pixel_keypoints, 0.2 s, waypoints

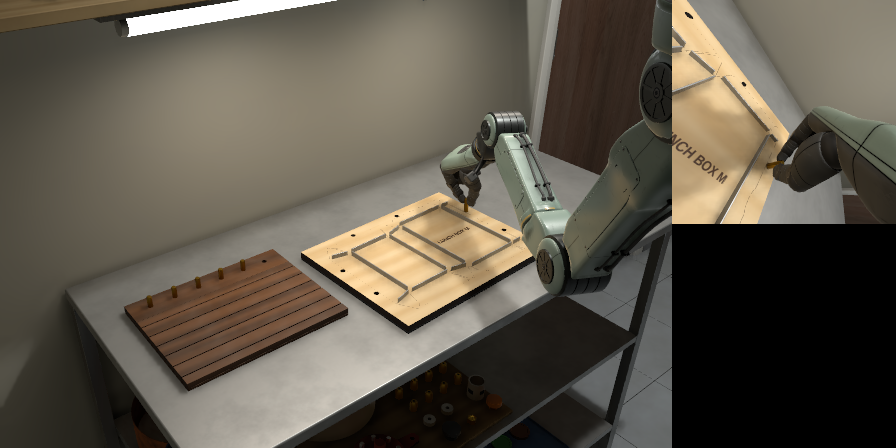R 299 -60 1578, 27 70 66, -63 -39 67, 0, tips 19 44 148, 22 68 150, 8 54 75, -14 51 67. Camera 798, -1 -86 -50

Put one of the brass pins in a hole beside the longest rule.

R620403501633465499624459502t501510498i502490497m500499500r500499500
